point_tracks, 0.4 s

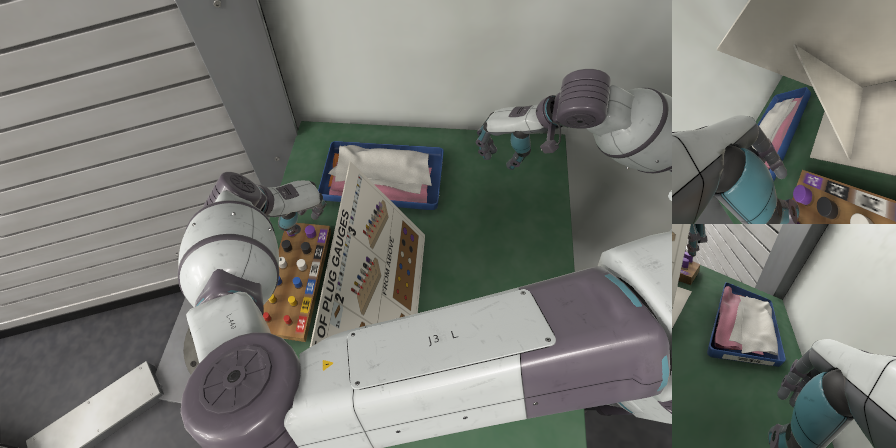R 383 -156 1053, 15 52 84, -74 -51 44, 36, tips 21 29 154, 30 86 154, 6 86 154. L -70 -8 1028, 6 39 92, -77 60 -21, 18, tips 22 -31 153, 23 -85 155, 9 -54 92. Base. Camera 945, -14 -52 -84
0: (508.4, 119.3, 0.952)
1: (510.4, 161.3, 1.040)
2: (488.7, 150.5, 1.065)
3: (0.021, 0.029, 0.154)
4: (0.030, 0.086, 0.154)
5: (0.006, 0.086, 0.154)
10: (297.0, 196.1, 0.918)
11: (297.6, 224.6, 1.024)
12: (310.7, 214.6, 1.032)
13: (0.022, -0.031, 0.153)
14: (0.023, -0.085, 0.155)
15: (0.009, -0.054, 0.092)
base: (0.000, 0.000, 0.000)

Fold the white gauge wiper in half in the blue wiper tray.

0: (508.7, 119.5, 0.952)
1: (510.6, 161.5, 1.040)
2: (488.9, 150.7, 1.065)
3: (0.022, 0.029, 0.153)
4: (0.030, 0.086, 0.155)
5: (0.006, 0.086, 0.155)
10: (283.8, 193.1, 0.863)
11: (281.6, 226.9, 0.967)
12: (304.2, 209.8, 0.980)
13: (0.021, -0.014, 0.153)
14: (0.021, -0.102, 0.155)
